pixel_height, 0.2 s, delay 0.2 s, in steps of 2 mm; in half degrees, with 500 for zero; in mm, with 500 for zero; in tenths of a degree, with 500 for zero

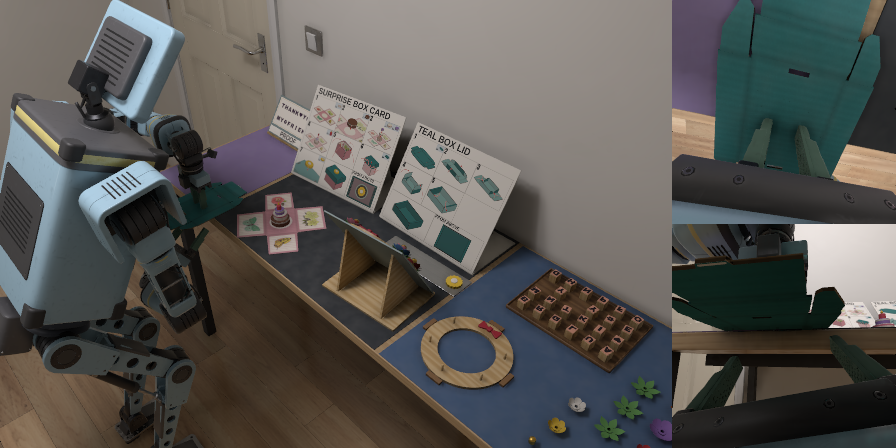R -474 1159 1477, 55 -52 65, 66 -20 -73, 110. L -455 1101 1525, 1 100 1, 66 0 -75, 30. Base. Camera 1917, -2 62 79, 100 3 0

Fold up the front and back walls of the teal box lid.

R195216393492499493500 L200205402499500501500 B500500500
